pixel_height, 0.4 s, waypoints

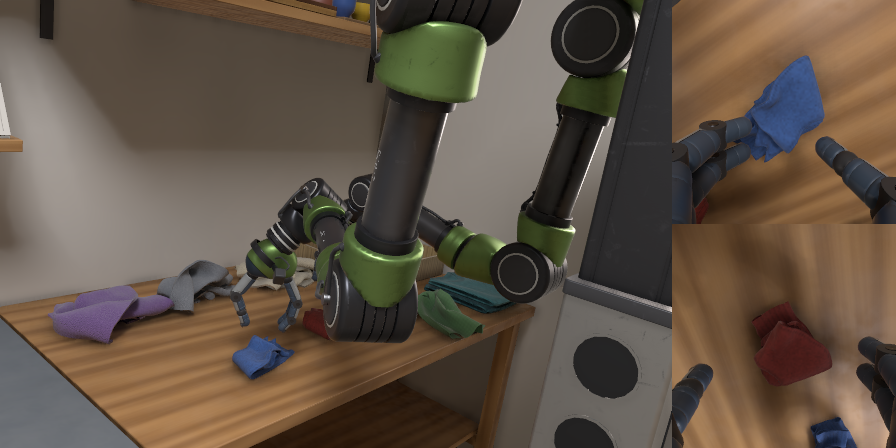R 56 434 1243, 0 100 0, 64 0 -77, 116, tips 0 -67 145, 12 67 147, -12 67 147. L -73 443 1029, -2 100 2, -98 -1 -18, 51, tips 0 34 145, 12 -34 146, -12 -34 146. Base. Camera 533, 3 23 97, 99 -13 0

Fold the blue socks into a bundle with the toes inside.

R334284099500500500499t500501500i500500500m500500500 L270325078508463505492t500495500i500505500m500506500 B500500500
